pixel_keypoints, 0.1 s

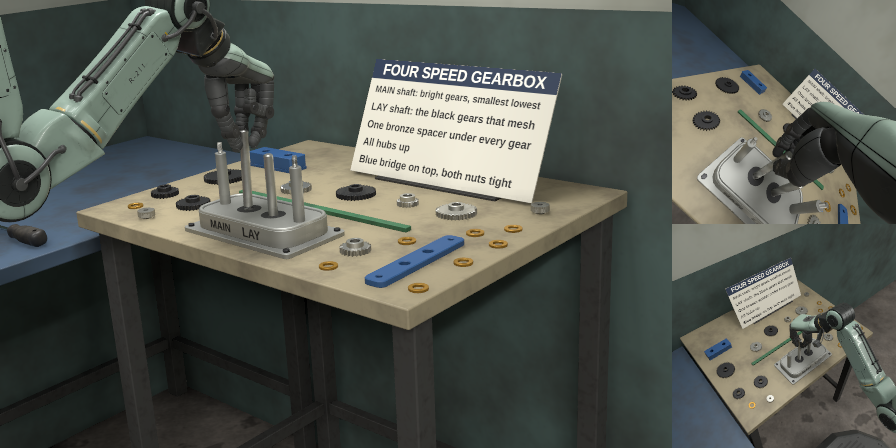R -149 -135 1498, 9 93 35, 54 -34 77, 4, tips 19 43 148, 30 63 150, 7 69 150, -13 51 67. Base. Camera 494, -6 -95 -32

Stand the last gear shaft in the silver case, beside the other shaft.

R396267502403382503410377501t499508498i499497499m500495498r500499501 B500500500
